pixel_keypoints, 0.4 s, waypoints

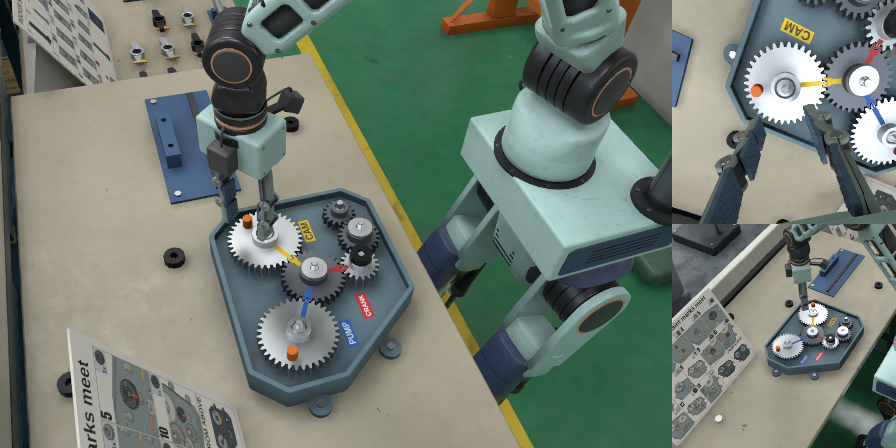R -126 -10 931, -6 65 76, 86 43 -29, 48. Base. Camera 828, 7 -65 -75

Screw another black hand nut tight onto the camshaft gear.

R338392514326473507370493518 B500500500
